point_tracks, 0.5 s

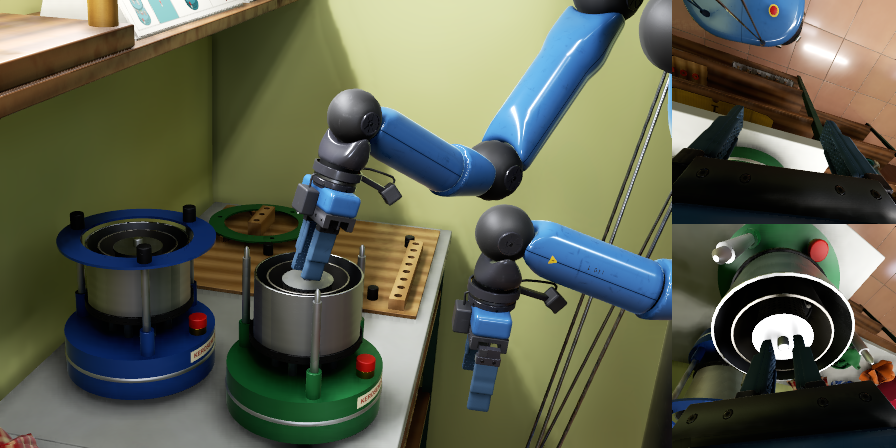R -40 61 1205, -29 93 23, 43 34 -83, 24. L 195 219 1180, -11 93 36, -8 35 -93, 94. Base. Camera 719, 5 -93 -36
0: (331.4, 186.5, 1.178)
1: (300.5, 259.7, 1.224)
2: (313.0, 271.6, 1.187)
10: (489.8, 303.1, 1.136)
11: (478.1, 402.5, 1.127)
12: (471.9, 359.3, 1.233)
base: (0.000, 0.000, 0.000)

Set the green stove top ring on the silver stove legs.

0: (332.5, 164.3, 1.188)
1: (300.3, 236.4, 1.236)
2: (310.4, 247.9, 1.198)
10: (489.8, 303.0, 1.136)
11: (478.1, 402.5, 1.127)
12: (472.0, 359.3, 1.233)
